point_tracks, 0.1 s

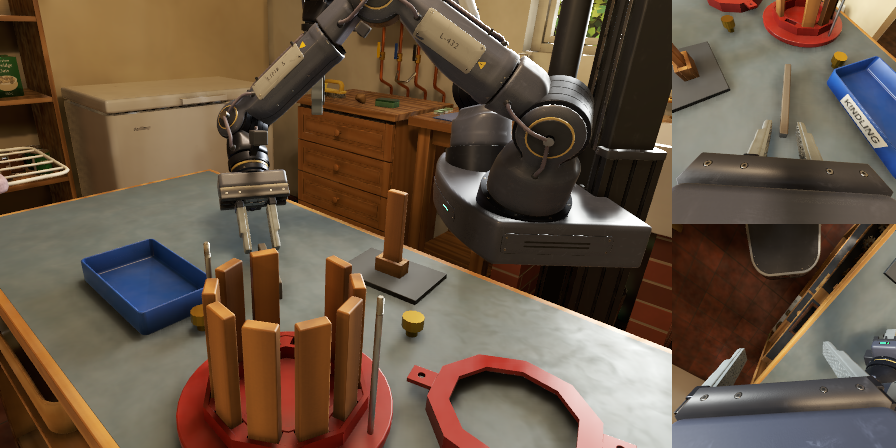R -36 -249 973, -3 92 40, -1 40 -92, 110. L -119 31 755, 20 92 -33, -95 10 -30, 34. Base. Camera 1180, 3 -92 -40
0: (318.1, 40.2, 0.926)
1: (318.7, 97.7, 1.033)
2: (315.8, 107.9, 0.914)
10: (250.0, 176.2, 0.795)
11: (243.7, 244.5, 0.747)
12: (277.2, 240.8, 0.763)
base: (0.000, 0.000, 0.000)

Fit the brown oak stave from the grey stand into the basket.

0: (318.4, 40.1, 0.926)
1: (318.9, 97.6, 1.033)
2: (316.0, 107.8, 0.914)
10: (256.7, 153.2, 0.770)
11: (250.3, 224.3, 0.729)
12: (284.0, 221.5, 0.748)
